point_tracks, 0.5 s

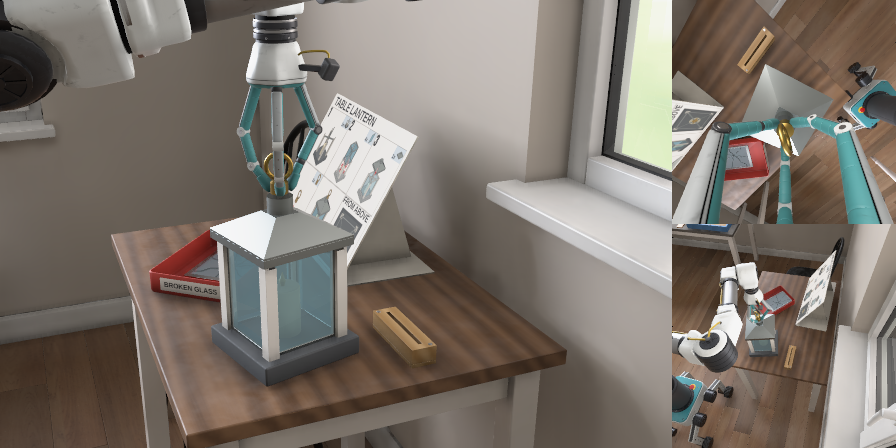R -79 -56 1148, 1 94 34, -84 19 -50, 19, tips 0 -14 198, 14 8 198, -13 10 199. Base. Camera 605, -1 -94 -35
0: (276.9, 100.7, 1.107)
1: (291.4, 181.8, 1.158)
2: (267.5, 186.3, 1.139)
3: (0.000, -0.014, 0.198)
4: (0.014, 0.008, 0.198)
5: (-0.013, 0.010, 0.199)
base: (0.000, 0.000, 0.000)

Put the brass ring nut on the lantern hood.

0: (276.6, 101.2, 1.105)
1: (285.7, 186.1, 1.140)
2: (272.7, 183.2, 1.153)
3: (0.000, 0.001, 0.194)
4: (-0.013, 0.001, 0.188)
5: (0.010, -0.004, 0.189)
